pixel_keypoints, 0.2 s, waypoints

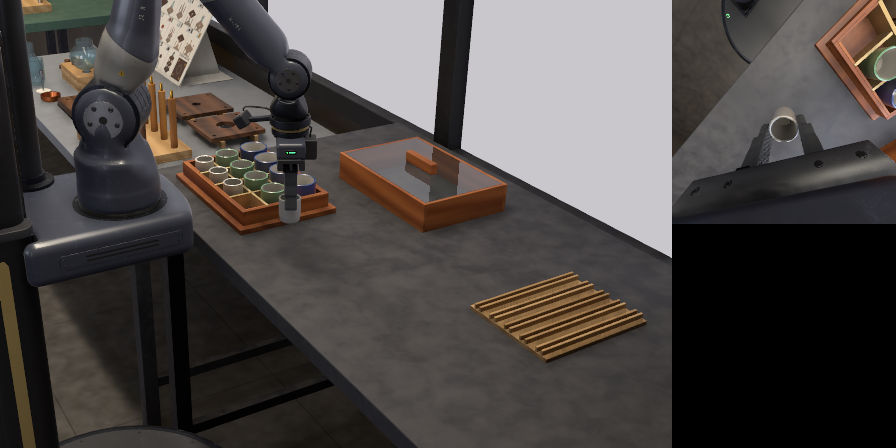R -80 -46 1613, -2 90 43, -7 -43 90, 37. Base. Camera 790, 3 -90 -44

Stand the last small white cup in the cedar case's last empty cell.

R427337549427437551427421545 B500500500
